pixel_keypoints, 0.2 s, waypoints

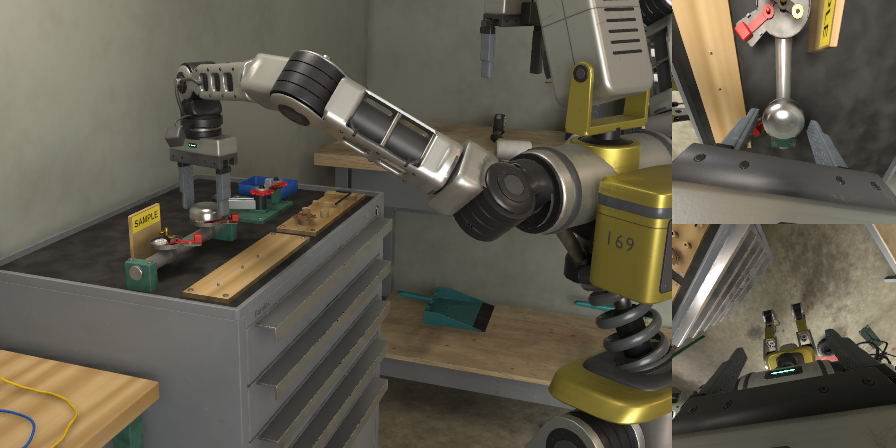R 307 -270 1395, -1 95 30, 82 -16 54, 110. L -221 -33 1361, 0 95 30, -83 -17 53, 68. Base. Camera 453, 1 -95 -30

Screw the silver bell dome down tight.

R679161500 L366367500345469488394473513
